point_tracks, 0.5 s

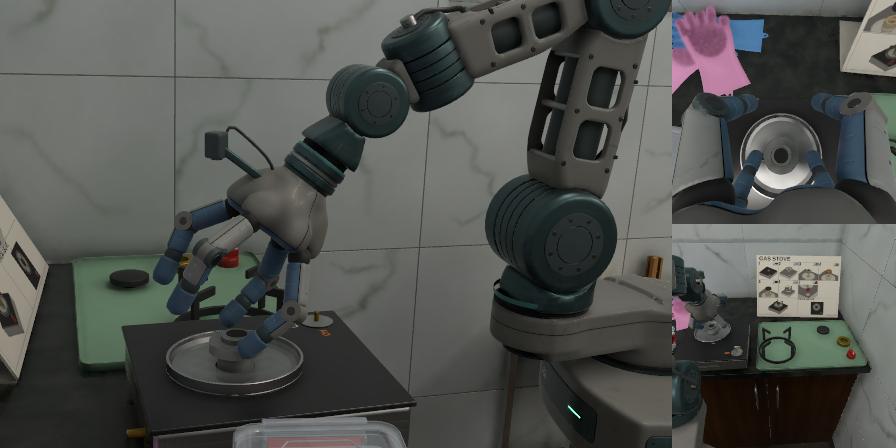R -128 83 887, -61 79 1, 28 21 94, 99, tips 0 -58 158, 60 0 158, 0 60 158, -59 0 158. Base. Camera 453, 5 -97 -26
0: (280.6, 210.4, 0.886)
1: (182.0, 297.4, 0.831)
2: (231.2, 311.6, 0.943)
3: (0.000, -0.058, 0.158)
4: (0.060, 0.000, 0.158)
5: (0.000, 0.060, 0.158)
6: (-0.059, 0.000, 0.158)
base: (0.000, 0.000, 0.000)

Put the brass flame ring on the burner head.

0: (263.5, 173.7, 0.920)
1: (156.6, 233.8, 0.895)
2: (194.2, 256.7, 0.963)
3: (0.000, -0.035, 0.158)
4: (0.038, 0.000, 0.158)
5: (0.000, 0.037, 0.158)
6: (-0.036, 0.000, 0.158)
